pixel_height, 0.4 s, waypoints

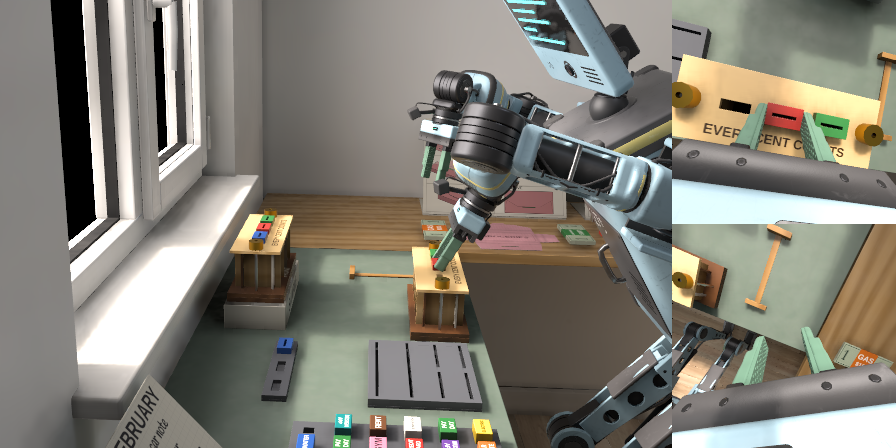R 237 411 1854, -18 98 -11, -53 0 85, 44. L 219 513 1528, -48 88 3, 5 0 100, 43. Base. Camera 634, 1 28 96, 100 -2 0

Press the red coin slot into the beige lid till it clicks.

R431174222500500500500 L440258123500499498490 B500500500
